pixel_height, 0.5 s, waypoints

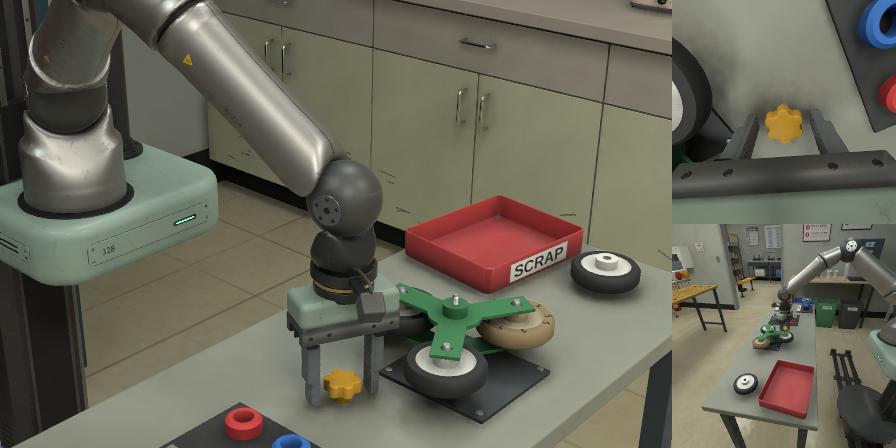R 9 646 990, -1 100 0, -92 0 -38, 58. Camera 662, 0 42 91, 100 0 0

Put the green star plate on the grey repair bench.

R341368038500500500493
